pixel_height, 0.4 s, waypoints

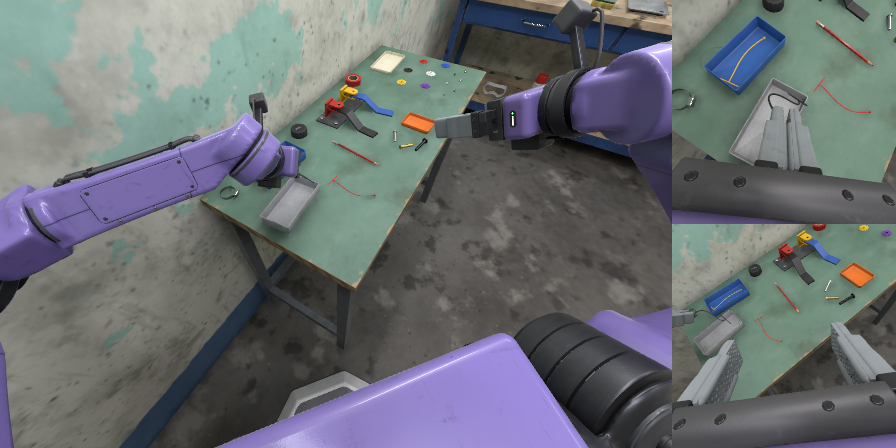R 208 256 382, -38 60 70, 89 2 46, 94. L -105 400 429, 8 75 65, 99 0 -12, 5. Camera 560, 0 82 58, 100 0 0

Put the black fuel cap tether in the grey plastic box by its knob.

R468118304 L281163160501504500501
